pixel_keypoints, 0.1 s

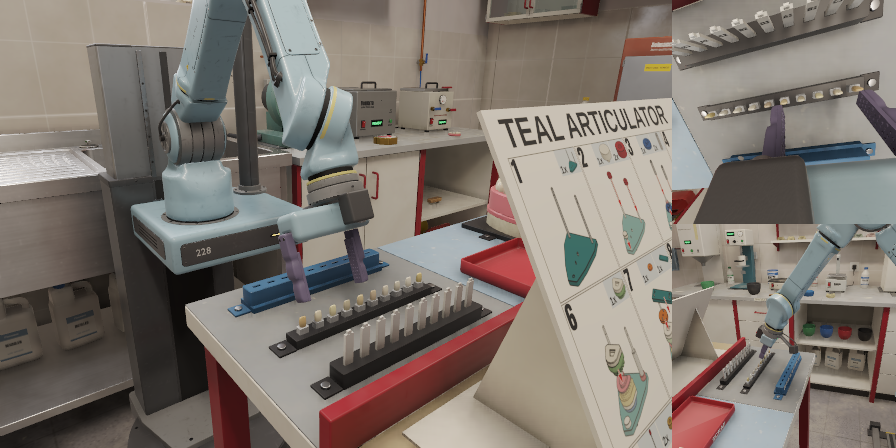R 24 59 535, 25 97 -2, -79 19 -58, 72. Base. Camera 283, 1 -95 -32

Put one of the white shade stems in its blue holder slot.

R497428490542562478499583503
